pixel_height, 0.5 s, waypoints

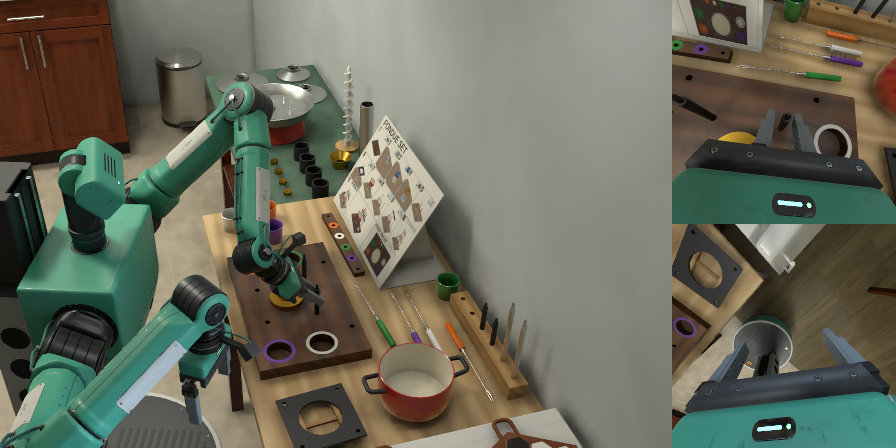R -204 1054 960, 0 100 0, -29 0 -96, 110. L -26 1226 1420, 67 71 20, 28 0 -96, 26. Base. Camera 1309, 1 58 81, 100 -2 0

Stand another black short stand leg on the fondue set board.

R209391255 L316270158500500500500
